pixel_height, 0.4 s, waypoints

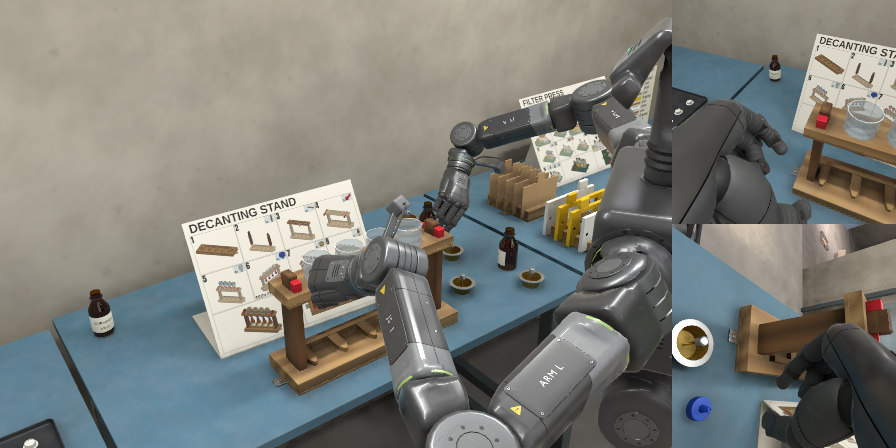R 224 758 1452, -45 89 -2, 4 -1 -100, 12, tips 15 27 125, 15 66 125, 7 43 74, -10 40 66, -21 39 60. L -15 601 949, 11 78 61, 95 9 -29, 31, tips 15 -15 124, 15 -78 125, 6 -44 74, -10 -40 66, -21 -39 60. Base. Camera 910, -2 45 89, 100 4 0

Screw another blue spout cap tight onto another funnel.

R437258062501498502501t500499499i500500500m500500500l501500500 L326283346471519500501t500501500m500500499r500500500l500500500 B500500500
